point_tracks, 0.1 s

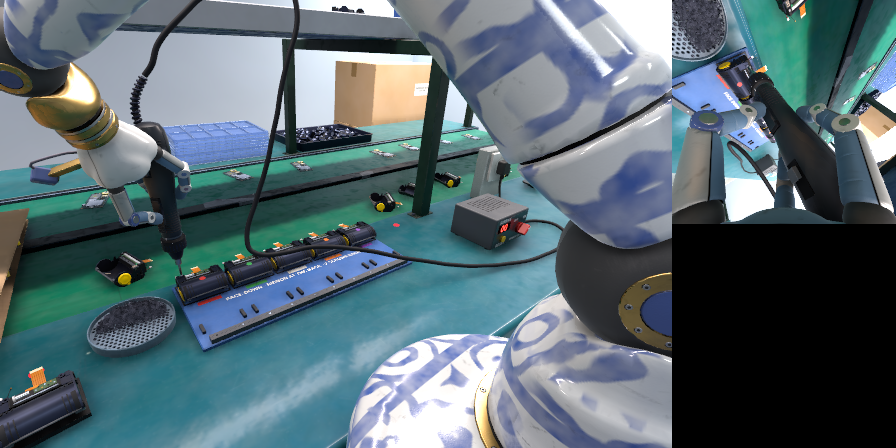R -265 -38 551, 10 47 88, 14 -88 45, 36, tips 0 -31 145, 19 13 146, -19 13 146. Base. Camera 399, 3 -90 -44
0: (110.9, 146.6, 0.446)
1: (155.2, 213.8, 0.538)
2: (168.2, 182.7, 0.564)
3: (0.000, -0.031, 0.145)
4: (0.019, 0.013, 0.146)
5: (-0.019, 0.013, 0.146)
base: (0.000, 0.000, 0.000)

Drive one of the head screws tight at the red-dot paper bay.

0: (111.5, 149.3, 0.448)
1: (157.4, 211.8, 0.543)
2: (166.9, 189.1, 0.562)
3: (0.000, -0.012, 0.137)
4: (-0.014, -0.006, 0.122)
5: (0.015, -0.004, 0.120)
